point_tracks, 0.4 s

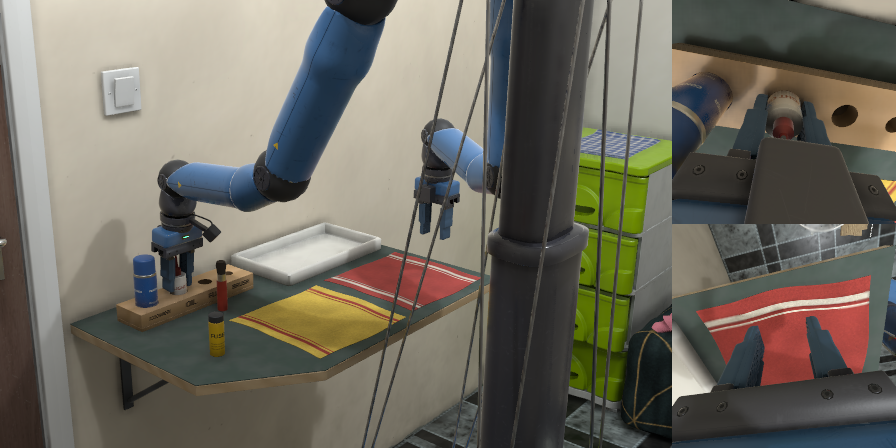R 227 16 2044, -1 95 31, 73 22 -65, 46. L -326 118 1829, -7 93 37, 65 -24 72, 35. Base. Camera 1547, 0 -95 -31
0: (436.2, 179.3, 2.007)
1: (422.7, 226.6, 2.065)
2: (445.7, 233.0, 2.023)
10: (176.5, 226.5, 1.785)
11: (186.5, 276.9, 1.849)
12: (165.6, 284.4, 1.810)
base: (0.000, 0.000, 0.000)

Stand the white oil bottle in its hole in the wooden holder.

0: (436.4, 179.2, 2.006)
1: (422.8, 226.6, 2.065)
2: (445.8, 232.9, 2.023)
10: (176.4, 226.1, 1.785)
11: (189.9, 275.2, 1.856)
12: (161.8, 285.4, 1.803)
